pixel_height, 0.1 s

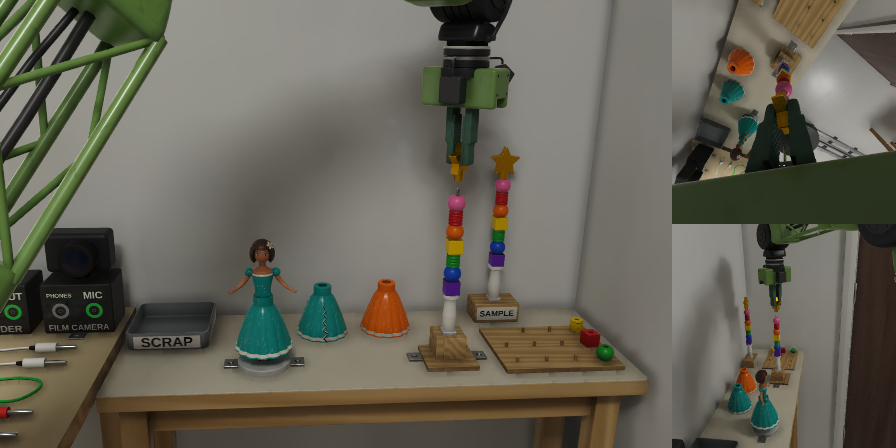R 180 169 900, 0 100 0, 78 0 -62, 11. Base. Camera 465, 0 27 96, 100 -1 0

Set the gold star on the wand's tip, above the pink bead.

R458168294500500500489 B500500500
